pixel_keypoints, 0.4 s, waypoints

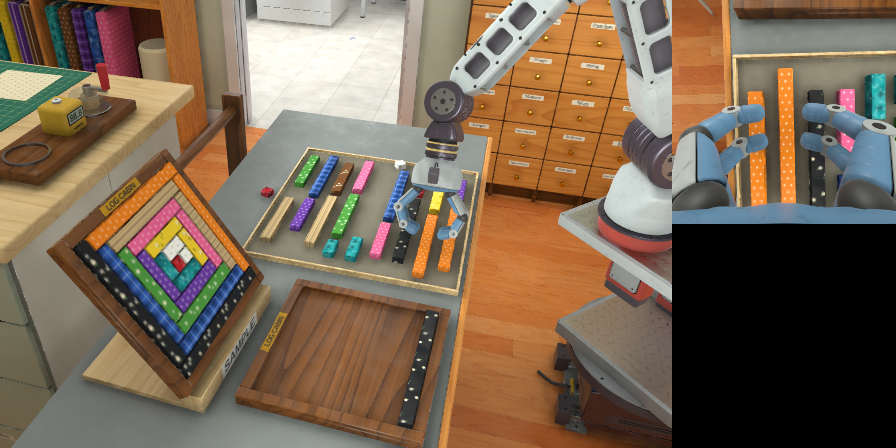R 174 22 1199, -13 97 19, -96 -17 20, 37, tips 18 -26 131, 18 26 130, -18 26 131, -18 -26 131. Base. Camera 758, 2 -82 -58

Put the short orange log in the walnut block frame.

R597438514598532514575526512t500505500i500494500m500493500r500507500 B500500500
